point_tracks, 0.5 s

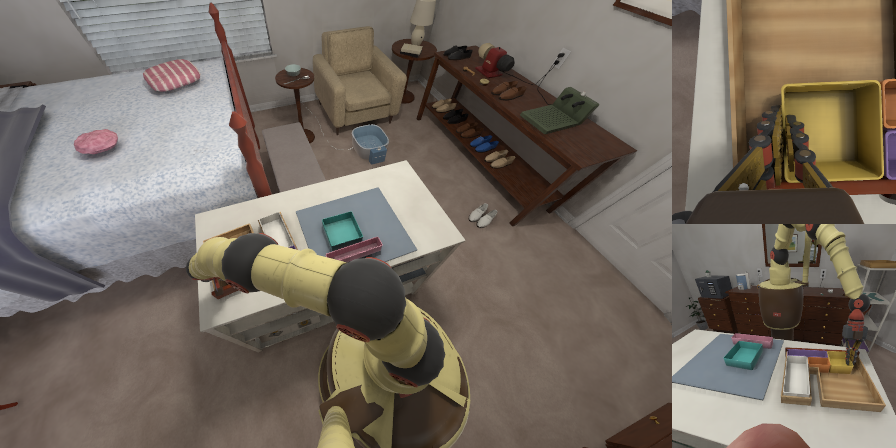R -468 213 1030, -15 28 95, 89 -38 25, 2. Camera 1030, 0 -55 -84
0: (215.9, 270.5, 0.916)
1: (222.3, 274.2, 1.027)
2: (227.6, 272.0, 1.032)

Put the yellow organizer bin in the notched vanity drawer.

0: (216.0, 270.4, 0.916)
1: (219.6, 275.6, 1.023)
2: (230.5, 271.0, 1.035)
